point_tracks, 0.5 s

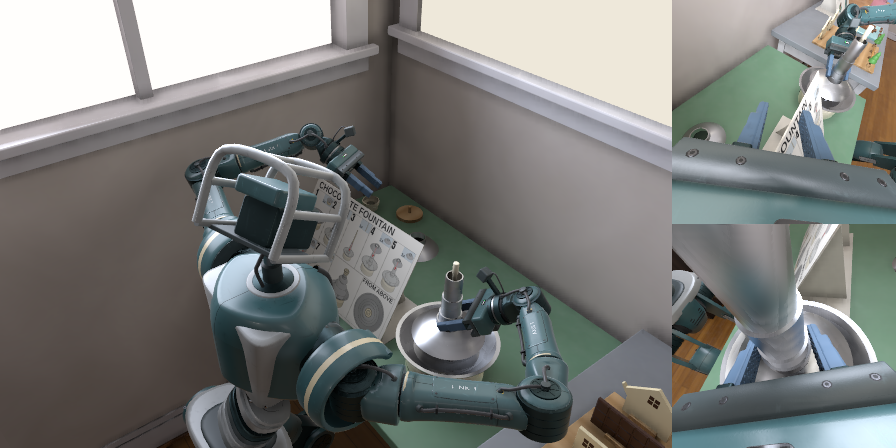R 259 214 1372, -70 23 68, 49 -53 69, 57. L 94 -95 1549, 76 65 -9, -52 51 -68, 39. Base. Camera 1167, -3 -81 -59
0: (493.4, 309.2, 1.291)
1: (441.3, 326.9, 1.346)
2: (453.5, 305.5, 1.399)
10: (336.2, 157.1, 1.560)
11: (365.7, 191.9, 1.529)
12: (376.6, 181.2, 1.569)
base: (0.000, 0.000, 0.000)

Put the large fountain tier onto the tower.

0: (492.8, 312.1, 1.295)
1: (441.7, 328.2, 1.353)
2: (452.4, 309.5, 1.400)
10: (336.8, 155.4, 1.562)
11: (366.7, 189.9, 1.532)
12: (377.2, 179.1, 1.574)
